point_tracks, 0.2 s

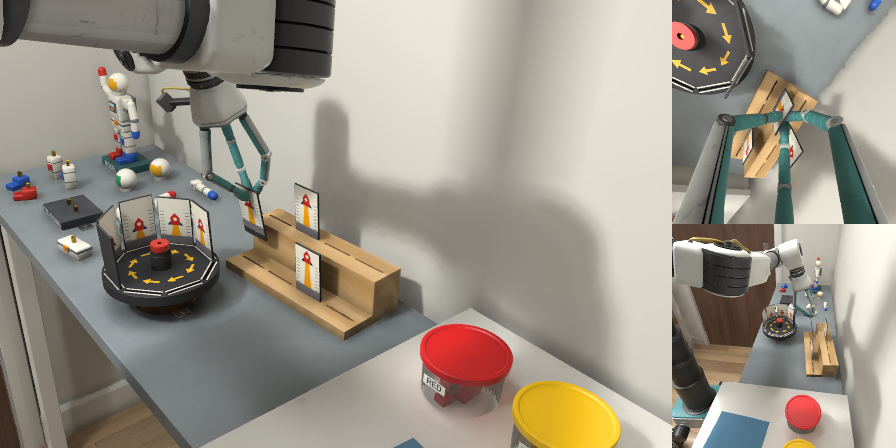R -139 -51 1057, 19 75 64, 67 -57 47, 0, tips 0 -7 198, 5 3 199, -4 3 200. Base. Camera 583, 4 -89 -45
0: (225.3, 127.9, 0.981)
1: (243.2, 194.6, 1.052)
2: (252.4, 187.7, 1.062)
3: (0.000, -0.007, 0.198)
4: (0.005, 0.003, 0.199)
5: (-0.004, 0.003, 0.200)
base: (0.000, 0.000, 0.000)

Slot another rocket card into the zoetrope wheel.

0: (223.8, 93.5, 0.956)
1: (238.0, 167.0, 1.024)
2: (255.5, 154.7, 1.041)
3: (0.000, 0.008, 0.192)
4: (-0.015, -0.008, 0.190)
5: (0.017, -0.010, 0.189)
